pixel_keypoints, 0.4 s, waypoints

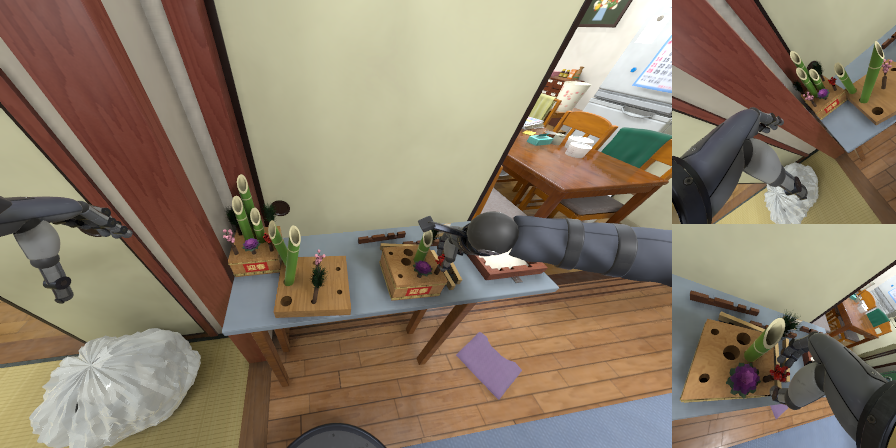R 283 92 589, -1 75 67, 33 -62 71, 37, tips 15 20 125, 24 72 125, 6 72 125, -10 42 59, -22 41 54. L -363 53 338, -1 74 67, 5 67 -74, 96, tips 15 12 123, 21 -106 124, 4 -106 125, -13 -107 122, -28 -104 102. Camera 601, 1 -74 -67

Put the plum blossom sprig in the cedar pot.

R624499497606564493606537502t500498500i500503500m500503500r500498505l500499503
